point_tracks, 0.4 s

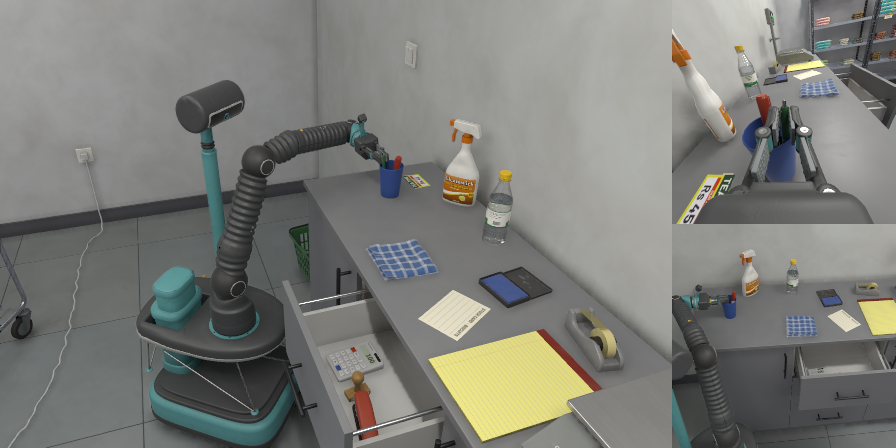R 147 -212 1668, 41 49 -77, -91 31 -28, 11. Camera 1675, 0 -85 -52
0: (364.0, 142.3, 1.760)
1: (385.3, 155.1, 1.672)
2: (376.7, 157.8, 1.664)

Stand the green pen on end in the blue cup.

0: (364.0, 142.3, 1.760)
1: (387.5, 154.4, 1.675)
2: (374.6, 158.4, 1.661)
